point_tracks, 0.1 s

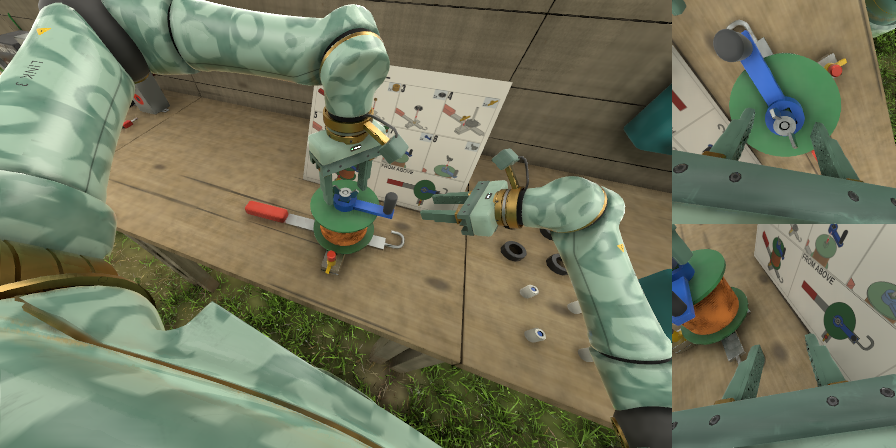R 210 -37 484, -63 -7 78, 64 -62 46, 48. L 18 -64 426, 1 60 80, -87 40 -29, 65. Base. Camera 454, 0 -60 -80
0: (498.7, 206.5, 0.391)
1: (425.2, 215.2, 0.468)
2: (438.9, 196.9, 0.499)
10: (346.6, 130.4, 0.330)
11: (324.9, 197.3, 0.414)
12: (363.1, 181.4, 0.438)
base: (0.000, 0.000, 0.000)

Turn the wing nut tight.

0: (498.8, 206.6, 0.390)
1: (425.2, 215.3, 0.467)
2: (439.0, 197.0, 0.499)
10: (345.9, 111.2, 0.306)
11: (320.1, 187.4, 0.388)
12: (366.1, 169.1, 0.416)
